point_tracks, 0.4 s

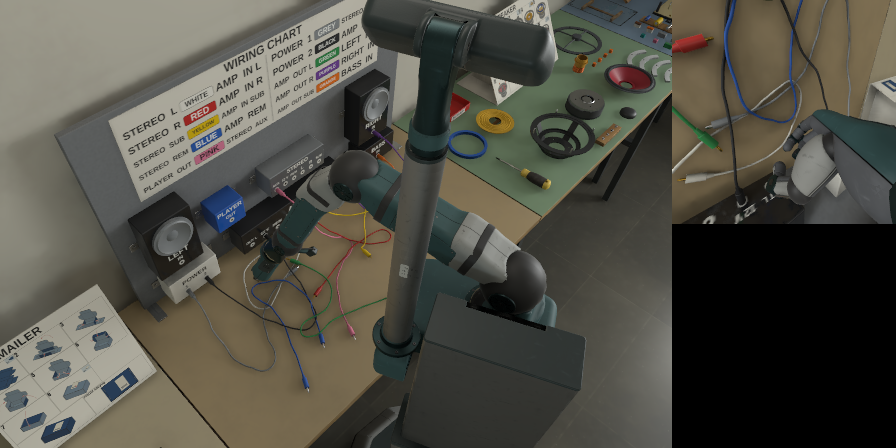R -199 96 1550, -20 -24 95, -50 86 11, 10, tips 17 29 107, 18 65 108, 7 43 74. Base. Camera 1326, 0 -64 -77
0: (266.4, 271.3, 1.436)
1: (265.6, 252.9, 1.549)
2: (260.3, 262.2, 1.552)
3: (0.017, 0.029, 0.107)
4: (0.018, 0.065, 0.108)
5: (0.007, 0.043, 0.074)
base: (0.000, 0.000, 0.000)

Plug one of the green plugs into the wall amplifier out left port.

0: (266.6, 271.5, 1.435)
1: (267.2, 250.5, 1.547)
2: (259.1, 264.8, 1.552)
3: (0.015, 0.014, 0.111)
4: (0.016, 0.080, 0.111)
5: (0.007, 0.043, 0.075)
